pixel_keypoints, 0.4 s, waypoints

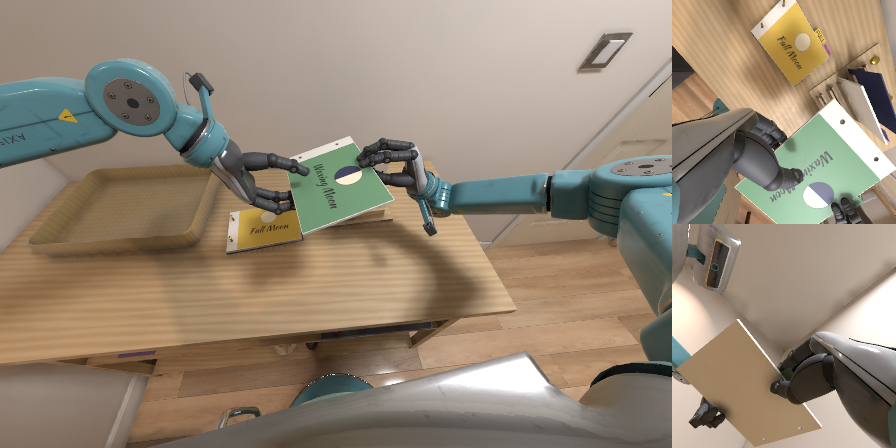R 53 -106 406, -99 2 -12, 8 -63 -77, 0, tips 16 39 124, 22 54 125, 4 54 126. L -66 -70 394, 91 0 40, 29 -71 -65, 35, tips 15 -22 125, 21 -71 125, 4 -72 125. Base. Head -11 52. Camera 548, 0 -62 -79

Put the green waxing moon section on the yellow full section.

R590412501527418500529405500t502520492i499487494m501491495 L386430500463432530461446472t505467491i500512500m500501500 B500500500
